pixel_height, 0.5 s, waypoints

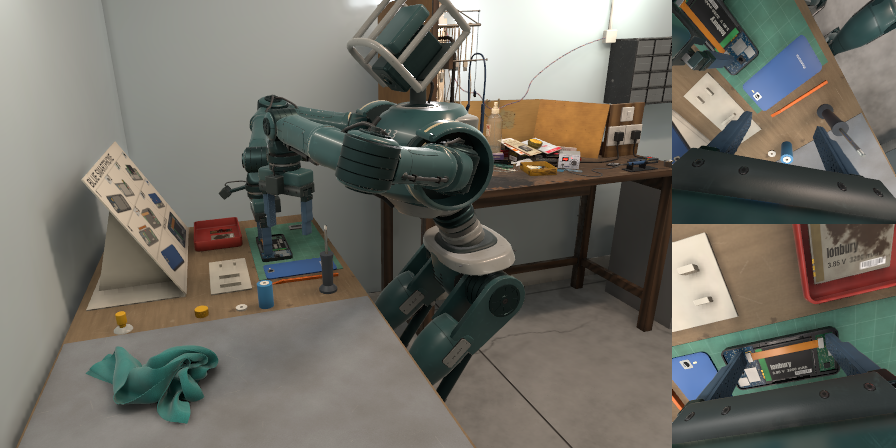R -195 461 1189, 0 100 0, -25 0 97, 110. L -113 356 1012, -1 100 0, 82 1 -58, 86. Base. Camera 480, -1 33 94, 100 4 0

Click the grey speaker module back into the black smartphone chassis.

R269228044 B500500500
